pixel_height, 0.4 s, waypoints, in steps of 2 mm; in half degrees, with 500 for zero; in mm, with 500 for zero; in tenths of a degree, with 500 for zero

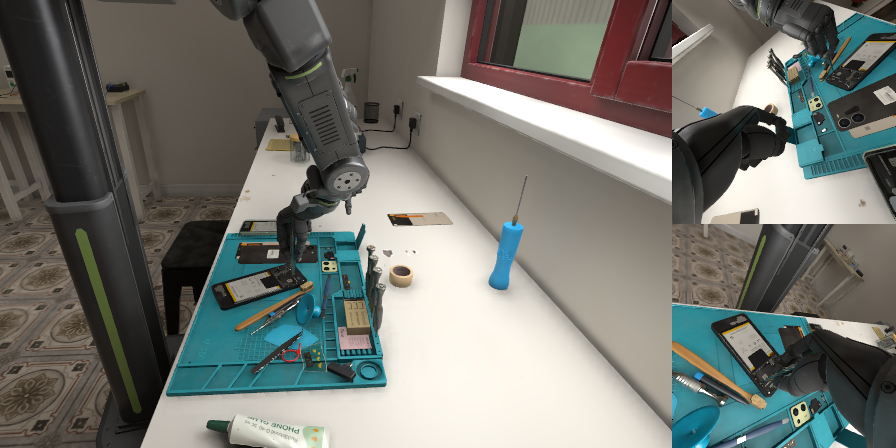R -68 356 580, 0 99 -11, -72 7 69, 1, tips 11 32 104, 20 47 106, 5 44 105, -8 34 52, -18 34 47. L 26 338 781, -6 100 -1, -38 -1 92, 0, tips 28 -65 79, 24 -89 104, 5 -33 54, -8 -32 49, -18 -31 46. Base. Camera 1180, 1 45 89, 100 -2 0

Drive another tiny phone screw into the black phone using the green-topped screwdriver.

R293254412501563500499t501504499i499497499m500500500r500500500l500500500 L343200421500500500500t500500500i500497498m500500500r500500500l500500500 B500500500
